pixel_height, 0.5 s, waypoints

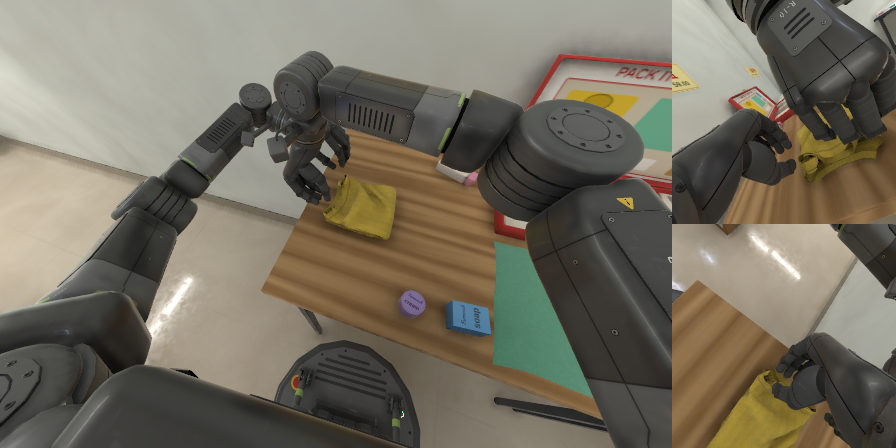R -48 376 322, 47 87 -15, -83 49 28, 15, tips 15 32 124, 21 62 125, 4 62 125, -13 62 122, -28 64 109. L -12 378 434, 52 84 -17, -79 55 27, 15, tips 15 -32 125, 21 -61 125, 4 -62 125, -12 -62 122, -27 -64 109. Base. Camera 456, -3 83 55, 100 4 0

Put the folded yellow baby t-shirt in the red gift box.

R336203083517547513502t500498500i500501500m500502500r500502500l500502500 L347163082509512513501t500501500i500499500m500500500r500499500l500499500 B500500500
